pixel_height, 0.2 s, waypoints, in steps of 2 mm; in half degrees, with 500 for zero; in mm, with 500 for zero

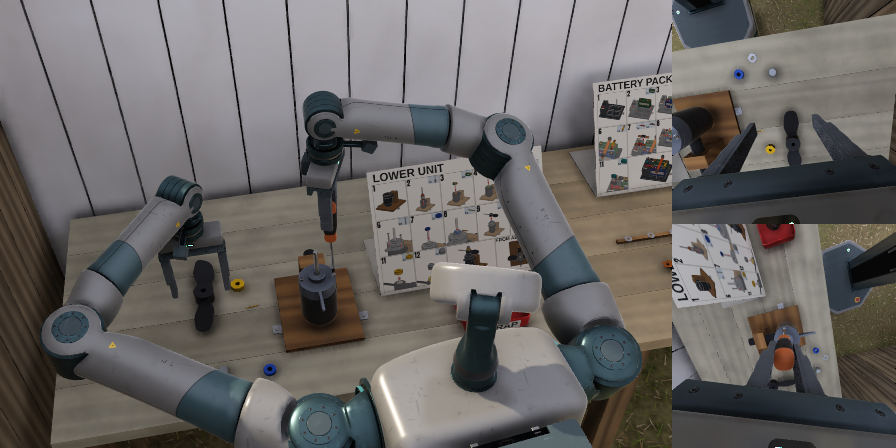R -50 1116 1151, 0 100 0, -21 0 -98, 29. L -327 1259 1100, 0 100 0, -98 0 -18, 98. Camera 2287, -2 70 71, 100 3 0

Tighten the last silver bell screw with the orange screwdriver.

R328220582500495500472 L200286514
